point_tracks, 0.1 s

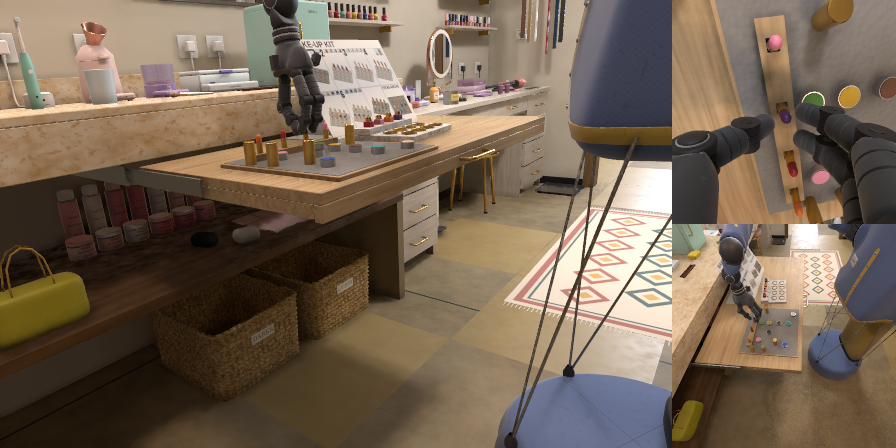R -78 -225 1061, 16 97 20, 61 6 -79, 19, tips 0 -21 176, 15 20 178, -15 21 178. Base. Camera 987, -7 -95 -31
0: (291.1, 69.2, 1.037)
1: (295.7, 124.7, 1.076)
2: (305.2, 122.9, 1.046)
3: (0.000, -0.021, 0.176)
4: (0.015, 0.020, 0.178)
5: (-0.015, 0.021, 0.178)
base: (0.000, 0.000, 0.000)

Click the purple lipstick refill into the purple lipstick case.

0: (291.7, 74.3, 1.040)
1: (298.2, 129.2, 1.072)
2: (303.4, 128.3, 1.055)
3: (0.000, -0.015, 0.174)
4: (0.015, 0.015, 0.177)
5: (-0.015, 0.016, 0.176)
